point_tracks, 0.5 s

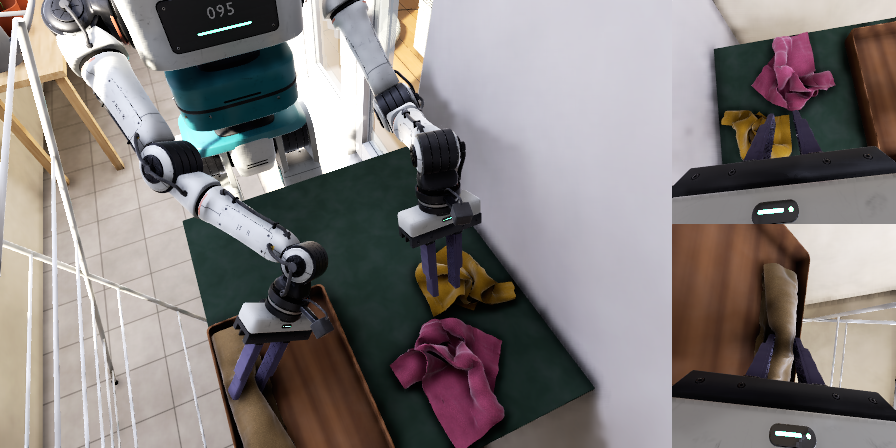R -156 287 716, -41 88 25, -71 -14 -69, 35. L 195 109 744, 18 84 51, -93 32 -20, 33. Base. Camera 784, -3 -57 -82
0: (271.4, 331.4, 0.686)
1: (259.0, 384.8, 0.735)
2: (232.1, 389.1, 0.697)
10: (439.1, 227.7, 0.683)
11: (429.5, 287.9, 0.739)
12: (455.1, 277.7, 0.750)
base: (0.000, 0.000, 0.000)

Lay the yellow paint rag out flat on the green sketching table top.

0: (274.9, 325.6, 0.684)
1: (263.1, 379.8, 0.733)
2: (236.3, 384.2, 0.696)
10: (439.1, 227.7, 0.683)
11: (429.6, 287.9, 0.739)
12: (455.1, 277.7, 0.750)
